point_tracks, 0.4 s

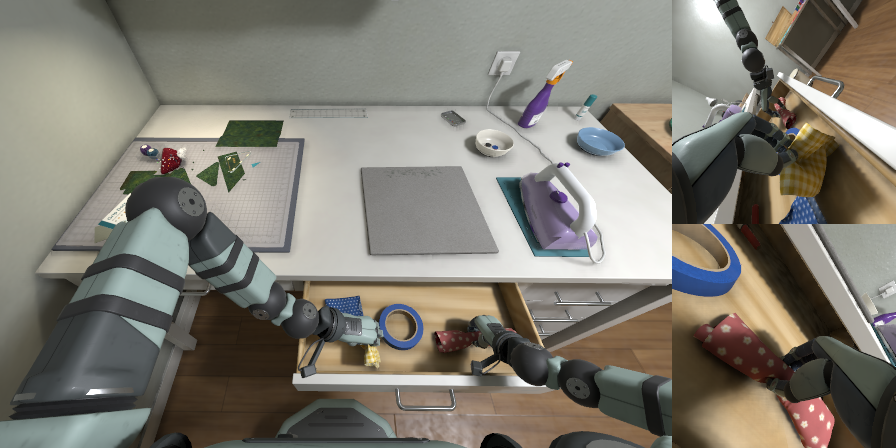R 351 288 710, 2 62 79, 0 -79 62, 9, tips 13 29 104, 18 51 106, 4 50 106, -10 50 102. L 70 267 636, 25 53 81, -97 13 21, 0, tips 14 -36 102, 17 -49 104, 3 -48 104, -11 -44 102. Base. Head 0 52. Camera 752, 0 -61 -79
0: (493.6, 320.2, 0.616)
1: (475.1, 342.6, 0.701)
2: (471.7, 330.8, 0.719)
3: (0.013, 0.029, 0.104)
4: (0.018, 0.051, 0.106)
5: (0.004, 0.050, 0.106)
6: (-0.010, 0.050, 0.102)
10: (356.0, 328.6, 0.539)
11: (361.6, 340.8, 0.638)
12: (370.4, 340.4, 0.634)
13: (0.014, -0.036, 0.102)
14: (0.017, -0.049, 0.104)
15: (0.003, -0.048, 0.104)
16: (-0.011, -0.044, 0.102)
base: (0.000, 0.000, 0.000)
head: (0.001, 0.907)

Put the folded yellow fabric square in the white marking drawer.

0: (493.6, 320.2, 0.616)
1: (475.6, 344.1, 0.699)
2: (471.2, 329.1, 0.721)
3: (0.013, 0.023, 0.104)
4: (0.018, 0.055, 0.105)
5: (0.004, 0.055, 0.105)
6: (-0.011, 0.056, 0.102)
10: (346.1, 331.9, 0.548)
11: (352.4, 343.5, 0.647)
12: (360.9, 343.2, 0.643)
13: (0.014, -0.041, 0.101)
14: (0.018, -0.045, 0.103)
15: (0.003, -0.045, 0.103)
